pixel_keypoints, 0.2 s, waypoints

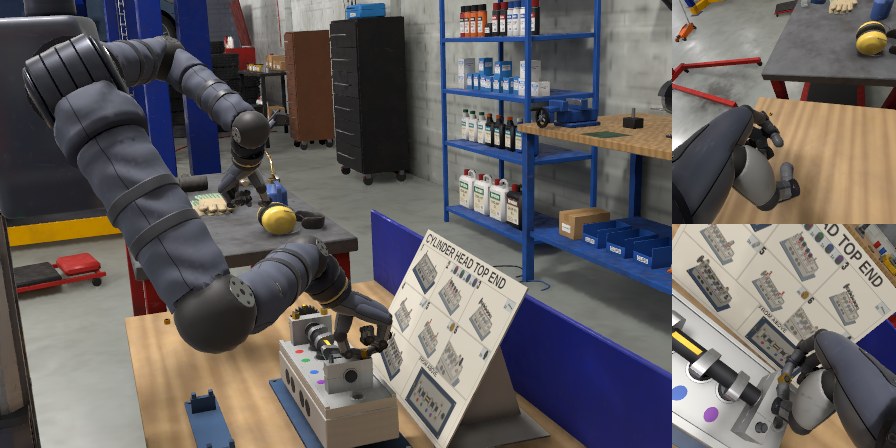R 48 223 1321, 4 97 24, 91 -14 40, 1, tips 17 34 106, 18 57 108, 6 44 64, -10 41 57, -22 41 52. L -170 -34 1706, 35 82 46, 78 2 -63, 12, tips 17 -28 106, 17 -66 108, 6 -44 74, -10 -40 66, -21 -39 59. Base. Camera 1452, -5 -97 -23

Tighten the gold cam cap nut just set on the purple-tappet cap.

R525597500523700503533700496t502508496i502491495m500501499r500500500l500500500 L398404500426475499414475501t500501500i500499500m500500500r500500500l500500499 B500500500
